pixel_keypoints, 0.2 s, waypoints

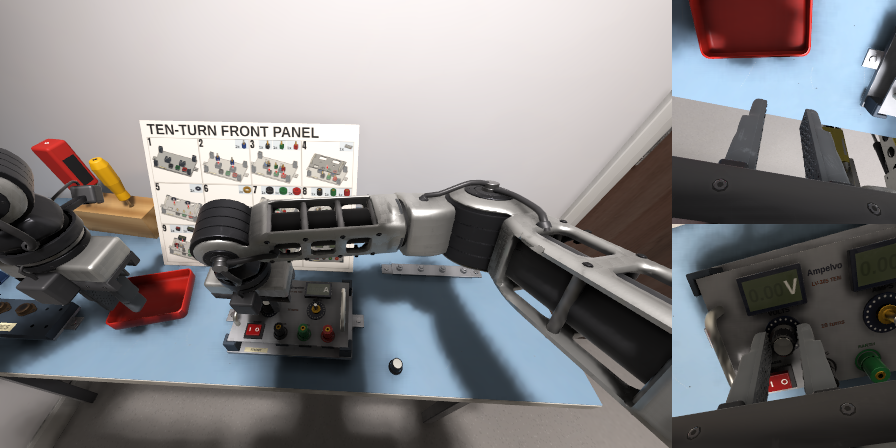R -120 139 445, 1 61 79, 100 5 -4, 23. L -310 112 371, 0 70 72, 100 4 -4, 30. Base. Head 0 46. Camera 476, 0 -70 -72

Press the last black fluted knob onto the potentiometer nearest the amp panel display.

R411568493419615495443617495 L223537500306615500270612501 B500500500
